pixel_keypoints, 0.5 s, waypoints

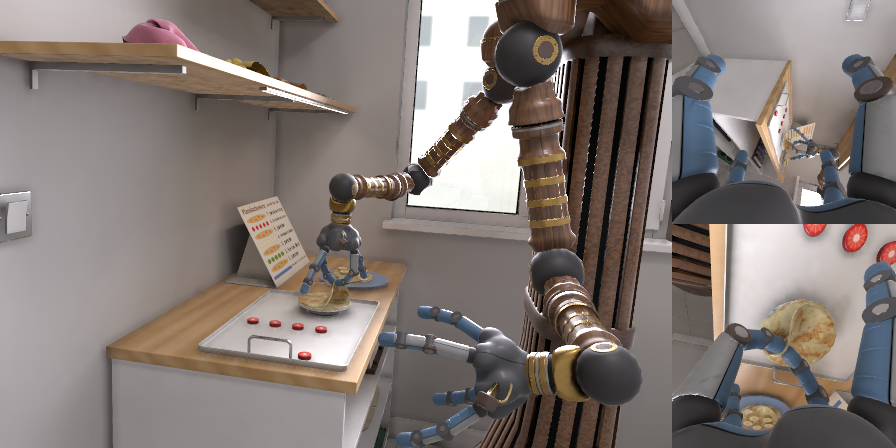R -1 173 1587, -8 98 18, -75 -17 64, 0, tips 0 -11 166, 131 0 169, 0 8 166, -131 0 169. L 133 241 891, -85 13 52, -48 -61 -63, 195, tips 0 110 179, 110 0 179, 0 -110 179, -110 0 179. Base. Camera 512, 5 -99 -16

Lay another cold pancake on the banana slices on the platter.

R500515501499577500494574500t500506496i496500503m500491495r504500503 L652720500552672500603759500m500500500 B500500500
